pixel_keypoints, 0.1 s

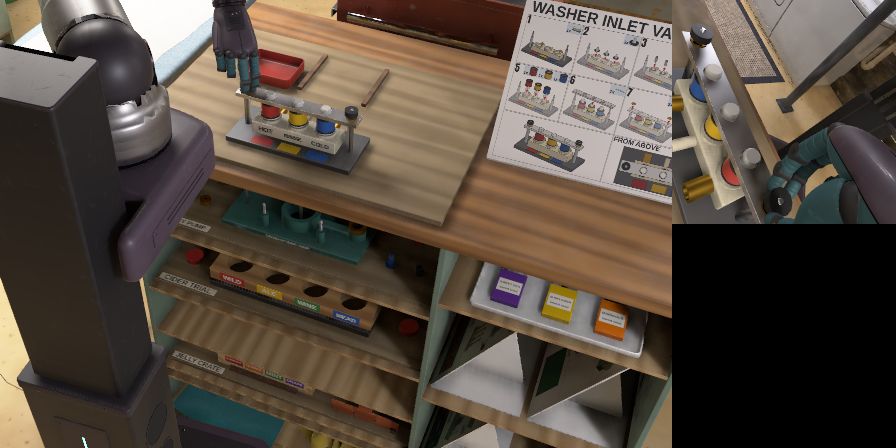R -164 -261 1527, -2 73 69, 25 67 -70, 15, tips 13 29 124, 24 59 125, 6 61 125, -10 40 59, -21 40 54. Base. Camera 1856, 3 -73 -68

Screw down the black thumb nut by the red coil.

R407199500413283496407291503t506527490i497487495m499486494r500501498l500501498 B500500500
